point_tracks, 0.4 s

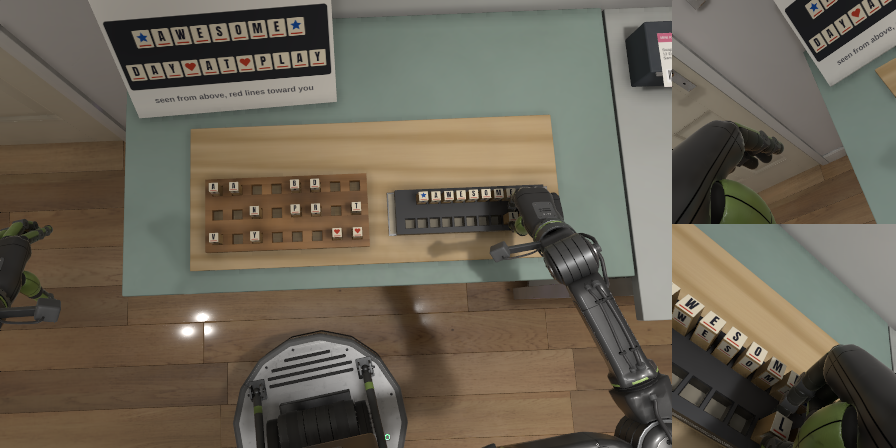R 345 -16 1014, 1 16 99, -4 -99 16, 6, tips 16 30 124, 16 58 126, 7 45 63, -10 43 56, -22 42 51. L -454 66 818, 1 15 99, 20 97 -15, 96, tips 15 12 123, 21 -106 124, 4 -106 125, -13 -107 122, -28 -104 102. Base. Camera 1060, -1 -15 -99
0: (535.1, 202.4, 0.896)
1: (512.8, 221.3, 1.012)
2: (511.5, 208.2, 1.017)
3: (0.016, 0.030, 0.124)
4: (0.016, 0.058, 0.126)
5: (0.007, 0.045, 0.063)
6: (-0.010, 0.043, 0.056)
7: (-0.022, 0.042, 0.051)
10: (-3.7, 258.7, 0.700)
11: (50.2, 301.9, 0.809)
12: (41.4, 229.6, 0.827)
13: (0.015, 0.012, 0.123)
14: (0.021, -0.106, 0.124)
15: (0.004, -0.106, 0.125)
16: (-0.013, -0.107, 0.122)
17: (-0.028, -0.104, 0.102)
base: (0.000, 0.000, 0.000)

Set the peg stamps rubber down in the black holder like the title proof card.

0: (535.3, 202.3, 0.895)
1: (513.1, 222.9, 1.011)
2: (511.5, 206.4, 1.016)
3: (0.016, 0.025, 0.124)
4: (0.016, 0.064, 0.126)
7: (-0.021, 0.041, 0.051)
10: (-3.9, 258.8, 0.699)
11: (50.1, 302.0, 0.809)
12: (41.3, 229.6, 0.827)
